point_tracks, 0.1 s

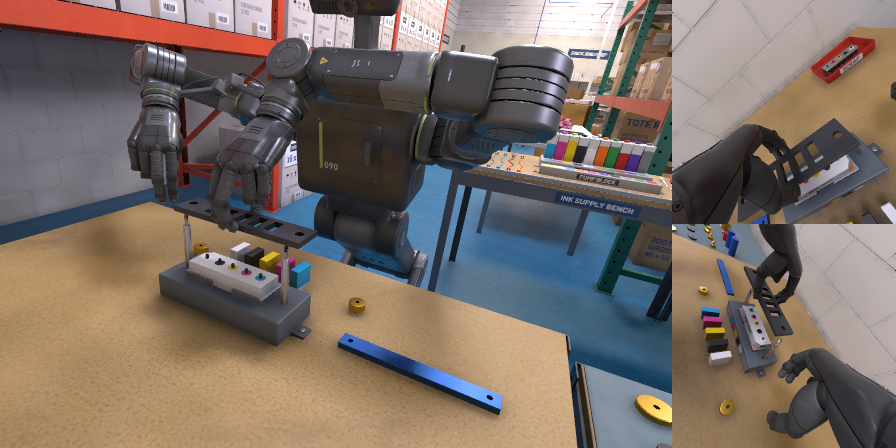R -294 -63 668, -9 92 38, 23 39 -89, 49, tips 15 15 124, 24 79 125, 7 79 125, -10 40 66, -21 39 59. L -134 -13 539, -8 92 37, 44 -30 84, 44, tips 16 -18 124, 24 -77 125, 7 -77 125, -10 -43 56, -22 -41 51. Base. Camera 1161, 9 -92 -38
0: (163.7, 118.3, 0.623)
1: (172.5, 182.2, 0.699)
2: (166.1, 193.9, 0.637)
3: (0.015, 0.015, 0.124)
4: (0.024, 0.079, 0.125)
5: (0.007, 0.079, 0.125)
6: (-0.010, 0.040, 0.066)
7: (-0.021, 0.039, 0.059)
10: (240.9, 128.7, 0.494)
11: (255.5, 208.1, 0.566)
12: (226.3, 220.6, 0.512)
13: (0.016, -0.018, 0.124)
14: (0.024, -0.077, 0.125)
15: (0.007, -0.077, 0.125)
16: (-0.010, -0.043, 0.056)
17: (-0.022, -0.041, 0.051)
base: (0.000, 0.000, 0.000)

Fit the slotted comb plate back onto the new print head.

0: (157.5, 124.5, 0.645)
1: (173.0, 186.1, 0.722)
2: (152.7, 196.9, 0.659)
6: (-0.010, 0.041, 0.066)
7: (-0.021, 0.038, 0.059)
10: (229.5, 129.9, 0.502)
11: (241.8, 209.5, 0.567)
12: (219.0, 218.8, 0.525)
13: (0.019, -0.052, 0.113)
14: (0.022, -0.058, 0.121)
15: (0.006, -0.061, 0.121)
16: (-0.011, -0.043, 0.056)
17: (-0.021, -0.041, 0.051)
